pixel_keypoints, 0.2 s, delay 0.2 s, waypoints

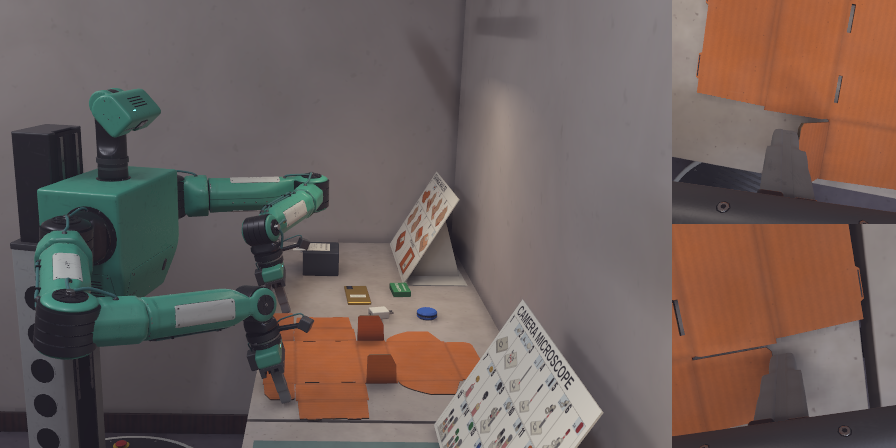R -104 350 1562, 28 93 24, 5 24 -97, 0. L -125 207 1891, 27 93 26, 5 26 -96, 0. Base. Camera 757, 2 -97 -26

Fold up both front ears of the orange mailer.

R432678501448752503448759503 L434571470449642470449637470 B500500500
